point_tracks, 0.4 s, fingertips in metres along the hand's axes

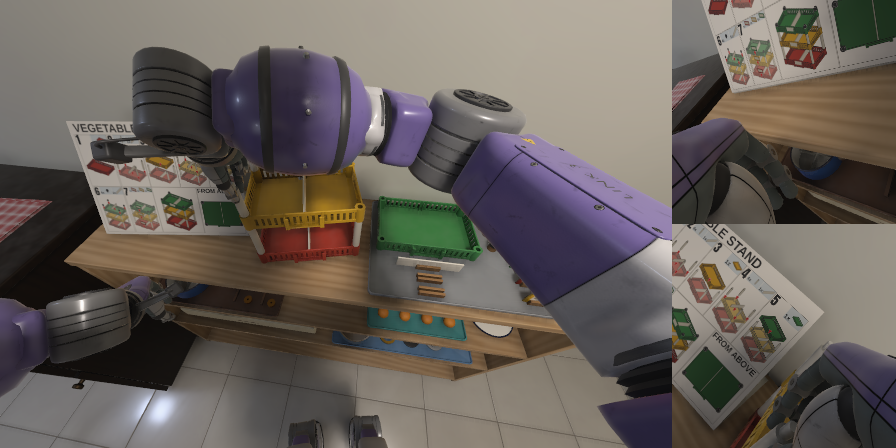R -189 -61 421, -2 63 78, -25 -76 60, 11, tips 15 33 124, 24 59 126, 6 58 125, -10 43 56. L -364 181 483, 0 65 76, 70 55 -46, 26, tips 15 -26 124, 24 -67 125, 6 -67 126, -10 -40 66. Base. Head -4 50. Camera 529, 0 -64 -76
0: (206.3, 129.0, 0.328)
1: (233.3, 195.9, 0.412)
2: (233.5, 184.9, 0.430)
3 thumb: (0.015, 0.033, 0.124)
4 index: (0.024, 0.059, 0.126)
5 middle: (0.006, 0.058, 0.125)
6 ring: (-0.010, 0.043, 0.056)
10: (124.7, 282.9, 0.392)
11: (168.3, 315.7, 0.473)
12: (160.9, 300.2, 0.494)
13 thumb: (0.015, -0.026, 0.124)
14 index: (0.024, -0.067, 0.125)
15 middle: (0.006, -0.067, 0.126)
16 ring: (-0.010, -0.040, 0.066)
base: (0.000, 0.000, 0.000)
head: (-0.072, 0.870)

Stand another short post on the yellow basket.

0: (206.5, 129.4, 0.328)
1: (233.4, 197.3, 0.410)
2: (233.7, 184.0, 0.433)
3 thumb: (0.015, 0.030, 0.125)
4 index: (0.024, 0.063, 0.126)
5 middle: (0.006, 0.061, 0.125)
10: (124.8, 282.9, 0.392)
11: (168.4, 315.8, 0.473)
12: (160.9, 300.2, 0.494)
14 index: (0.023, -0.066, 0.125)
head: (-0.071, 0.870)
